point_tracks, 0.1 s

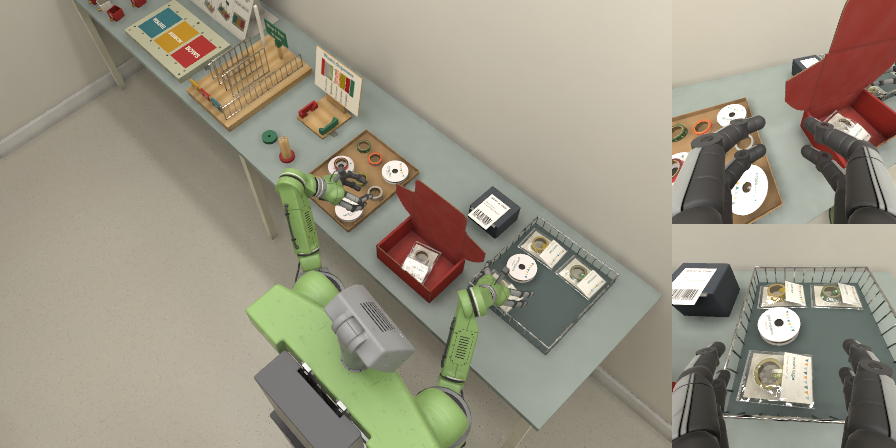R 502 174 1833, 58 -13 81, 71 57 -42, 126, tips 18 -74 147, 18 74 147, -18 74 147, -18 -74 147. L 82 -97 1910, 83 6 55, 29 80 -52, 42, tips 18 29 147, 18 -29 146, -18 -29 146, -18 29 146. Base. Camera 1789, -9 -52 -85
0: (489.8, 291.0, 1.736)
1: (485.0, 267.3, 1.863)
2: (525.9, 297.3, 1.802)
3: (0.018, -0.074, 0.147)
4: (0.018, 0.074, 0.147)
5: (-0.018, 0.074, 0.147)
6: (-0.018, -0.074, 0.147)
10: (329.0, 187.8, 1.844)
11: (364.8, 199.3, 1.894)
12: (358.6, 183.7, 1.926)
13: (0.018, 0.029, 0.147)
14: (0.018, -0.029, 0.146)
15: (-0.018, -0.029, 0.146)
16: (-0.018, 0.029, 0.146)
base: (0.000, 0.000, 0.000)

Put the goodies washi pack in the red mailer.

0: (490.4, 291.0, 1.747)
1: (485.7, 267.4, 1.874)
2: (526.1, 297.2, 1.814)
10: (328.9, 187.9, 1.843)
11: (364.7, 199.4, 1.893)
12: (358.5, 183.9, 1.925)
14: (0.018, -0.029, 0.147)
15: (-0.018, -0.029, 0.147)
16: (-0.018, 0.029, 0.147)
